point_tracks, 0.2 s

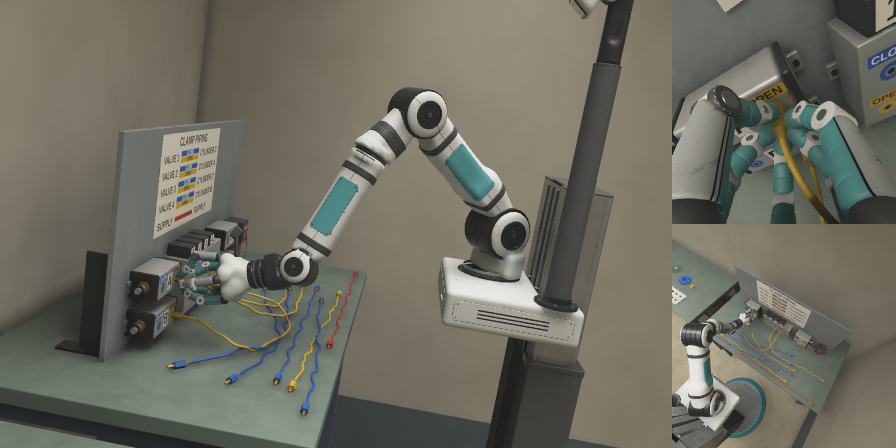R -319 125 1474, -97 13 20, 19 94 28, 6, tips 0 -20 142, 10 -3 144, 4 5 142, -5 5 143, -10 -3 144. Base. Camera 565, 15 -97 -19
0: (237.3, 275.5, 1.450)
1: (182.2, 276.6, 1.470)
2: (185.3, 288.0, 1.478)
3: (0.000, -0.020, 0.142)
4: (0.010, -0.003, 0.144)
5: (0.004, 0.005, 0.142)
6: (-0.005, 0.005, 0.143)
7: (-0.010, -0.003, 0.144)
base: (0.000, 0.000, 0.000)

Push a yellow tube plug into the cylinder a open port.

0: (234.8, 274.2, 1.451)
1: (178.9, 271.4, 1.469)
2: (183.9, 290.2, 1.481)
3: (0.000, -0.027, 0.146)
4: (0.024, -0.008, 0.146)
5: (0.015, 0.021, 0.146)
6: (-0.015, 0.021, 0.146)
7: (-0.025, -0.008, 0.146)
